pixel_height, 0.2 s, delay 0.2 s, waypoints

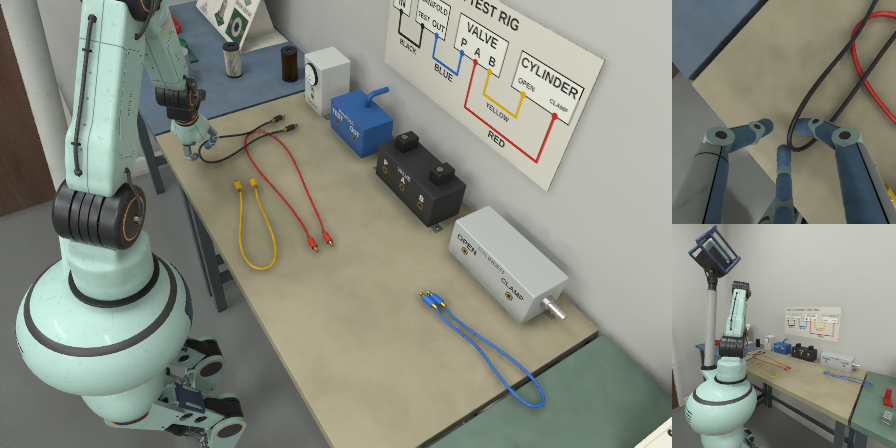R -347 877 1096, -4 92 39, 73 29 -62, 30, tips 0 -23 147, 20 11 147, -20 11 147. Base. Camera 924, 2 73 68, 100 -2 0

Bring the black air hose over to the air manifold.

R197143056500500500499t500500500i500500500m500500500 B500500500
